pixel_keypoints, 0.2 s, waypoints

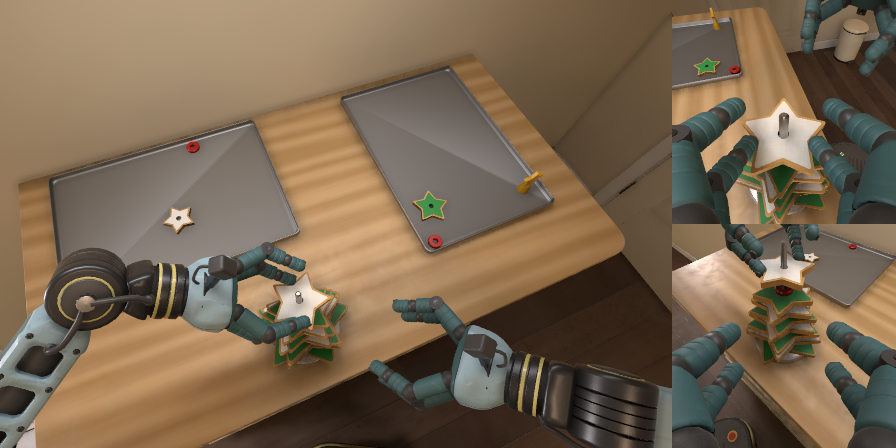R 77 150 475, -82 -11 56, 40 -81 43, 64, tips 19 -40 131, 19 40 131, -19 43 131, -19 -43 131. L -58 95 485, 85 15 51, 12 89 -45, 57, tips 19 37 131, 19 -37 131, -19 -30 135, -19 29 135. Base. Camera 668, 4 -45 -89

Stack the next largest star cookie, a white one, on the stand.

R659721500547725498570627502t500500500i500500500m500500500r500500501 L364606541458659535454570537t500500500i500500500m500511499r500489498
